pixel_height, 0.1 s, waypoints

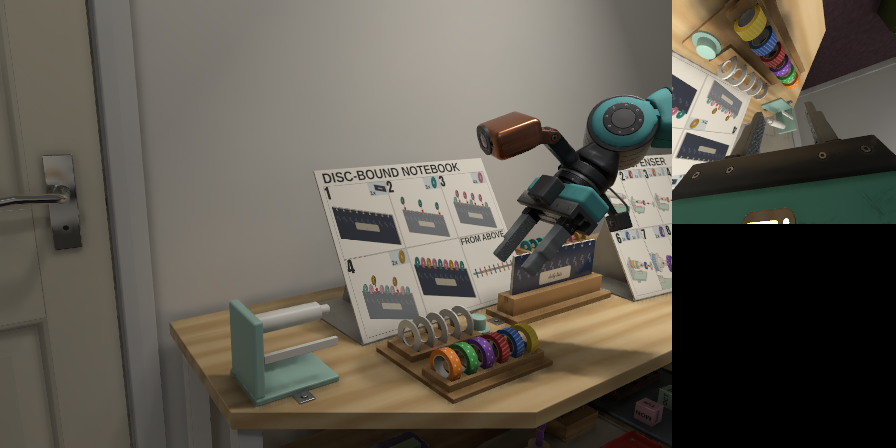R 252 204 674, -63 76 -18, 27 0 -96, 56. Base. Camera 371, 0 22 97, 100 0 0

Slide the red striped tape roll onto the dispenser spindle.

R504281131494475513500 B501499500
